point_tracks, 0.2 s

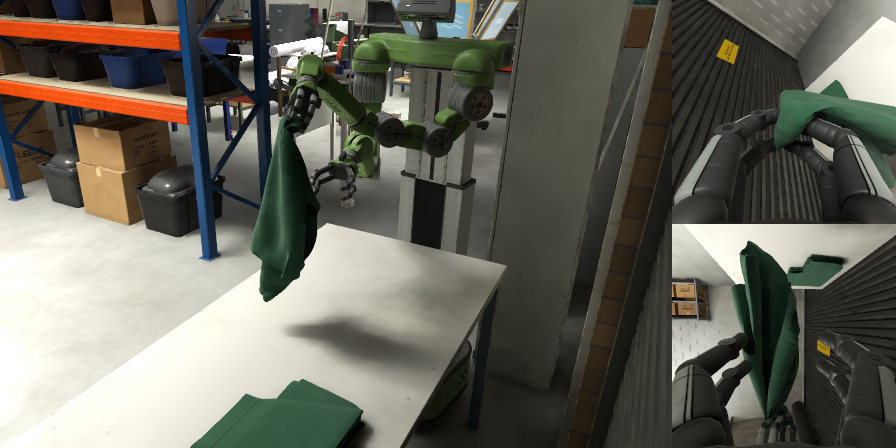R -21 -103 1643, -39 62 -69, 92 18 -35, 79, tips 18 -47 147, 18 47 147, -18 47 147, -18 -47 147. L -96 -259 1395, -9 71 -69, -43 60 67, 1, tips 18 10 144, 18 -7 144, -18 -9 144, -18 6 142. Base. Camera 1702, 1 -91 -41
0: (343.1, 166.9, 1.726)
1: (313.3, 186.1, 1.661)
2: (343.3, 191.3, 1.626)
3: (0.018, -0.047, 0.147)
4: (0.018, 0.047, 0.147)
5: (-0.018, 0.047, 0.147)
6: (-0.018, -0.047, 0.147)
10: (303.4, 95.5, 1.478)
11: (295.8, 124.5, 1.402)
12: (299.0, 118.4, 1.387)
13: (0.018, 0.010, 0.144)
14: (0.018, -0.007, 0.144)
15: (-0.018, -0.009, 0.144)
16: (-0.018, 0.006, 0.142)
base: (0.000, 0.000, 0.000)

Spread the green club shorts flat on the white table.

0: (341.5, 167.4, 1.717)
1: (310.2, 184.9, 1.652)
2: (340.6, 190.4, 1.613)
3: (0.018, -0.049, 0.147)
4: (0.018, 0.048, 0.147)
5: (-0.018, 0.048, 0.147)
6: (-0.018, -0.048, 0.147)
10: (298.2, 95.1, 1.476)
11: (292.6, 123.7, 1.398)
12: (295.7, 118.0, 1.385)
13: (0.018, -0.013, 0.130)
14: (0.018, 0.027, 0.121)
15: (-0.018, 0.025, 0.122)
16: (-0.018, -0.025, 0.122)
